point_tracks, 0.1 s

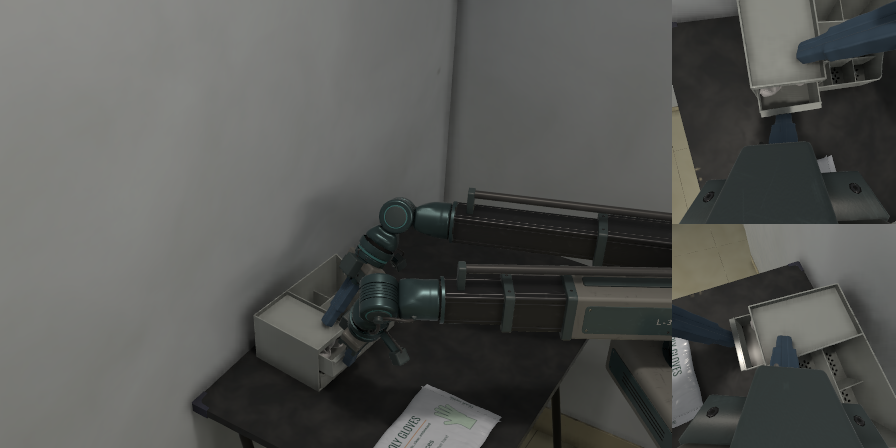R -12 179 1748, -53 82 20, -48 -49 72, 0. L 25 246 1696, -18 53 83, 67 -55 50, 0. Camera 1244, -1 -83 -56
0: (362.6, 266.2, 1.723)
1: (331.0, 320.8, 1.741)
2: (325.9, 314.8, 1.755)
10: (362.5, 329.0, 1.596)
11: (352.4, 353.8, 1.701)
12: (345.2, 360.7, 1.691)

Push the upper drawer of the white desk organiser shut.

0: (361.9, 266.8, 1.723)
1: (330.9, 321.6, 1.741)
2: (325.8, 315.7, 1.755)
10: (360.5, 328.1, 1.598)
11: (350.3, 352.7, 1.703)
12: (343.2, 359.5, 1.693)
